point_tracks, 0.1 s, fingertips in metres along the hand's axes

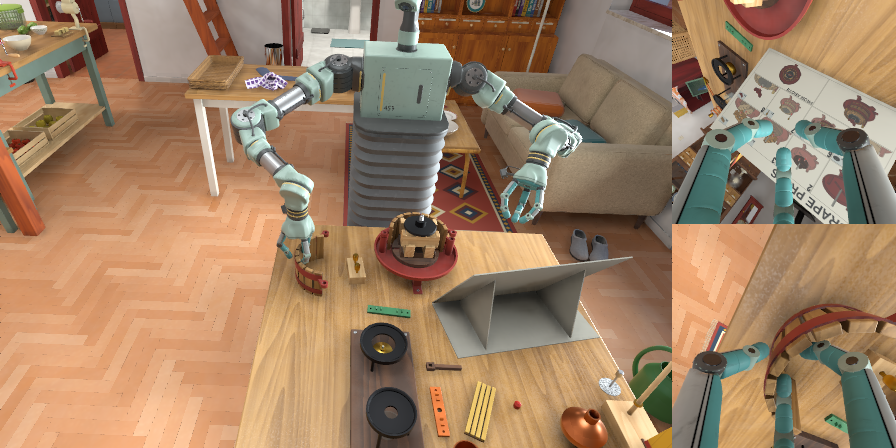R -112 93 1273, -3 79 61, 100 2 2, 38, tips 0 -27 146, 23 14 147, -23 13 146. L 499 -21 1168, -37 93 3, 39 13 91, 30, tips 0 23 146, 20 -12 147, -20 -12 146. Base. Camera 940, 3 -79 -61
0: (296.9, 222.3, 1.200)
1: (288.4, 253.6, 1.272)
2: (307.5, 253.9, 1.274)
3 thumb: (0.000, -0.027, 0.146)
4 index: (0.023, 0.014, 0.147)
5 middle: (-0.023, 0.013, 0.146)
10: (531.0, 175.2, 1.165)
11: (514.5, 216.7, 1.191)
12: (514.4, 214.1, 1.145)
13 thumb: (0.000, 0.023, 0.146)
14 index: (0.020, -0.012, 0.147)
15 middle: (-0.020, -0.012, 0.146)
base: (0.000, 0.000, 0.000)

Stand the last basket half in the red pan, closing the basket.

0: (296.9, 222.2, 1.200)
1: (290.1, 253.6, 1.273)
2: (305.8, 253.9, 1.274)
3 thumb: (0.000, -0.022, 0.146)
4 index: (0.018, 0.011, 0.147)
5 middle: (-0.019, 0.011, 0.146)
10: (531.1, 175.3, 1.165)
11: (514.5, 216.7, 1.191)
12: (514.4, 214.1, 1.145)
14 index: (0.019, -0.012, 0.147)
